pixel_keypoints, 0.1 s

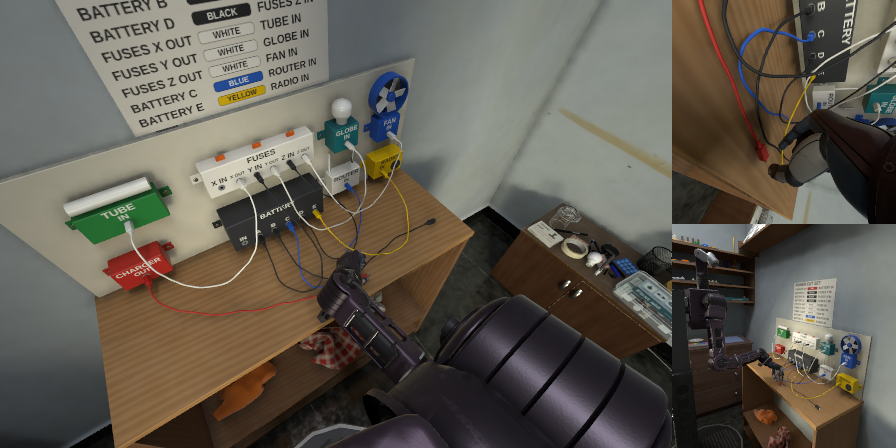R 63 122 757, 60 29 75, -39 -71 59, 12, tips 12 22 104, 13 57 106, 5 37 62, -8 34 56, -18 33 50. Base. Head -37 50. Camera 1499, 0 -64 -77

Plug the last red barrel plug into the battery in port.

R495564521527586517519567522t500500500i500500500m500500500l500500500
